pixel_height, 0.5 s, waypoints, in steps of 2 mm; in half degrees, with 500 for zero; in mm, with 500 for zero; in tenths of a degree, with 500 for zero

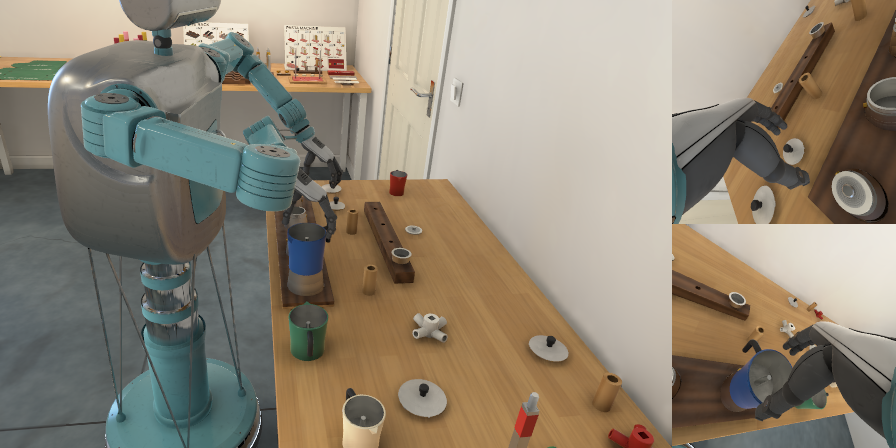R -34 552 1007, -1 100 0, 93 1 -37, 95, tips 13 -8 124, 21 101 125, 3 102 126. L -16 634 1443, 0 100 0, -95 0 32, 74, tips 15 -2 124, 21 -91 126, 4 -91 125. Base. Camera 1532, 2 48 88, 100 -5 0

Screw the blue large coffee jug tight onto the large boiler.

R307223491500402500501t501498500i500501500m501502500 L319180449500500500501t500501500i500500500m500500500 B500500500
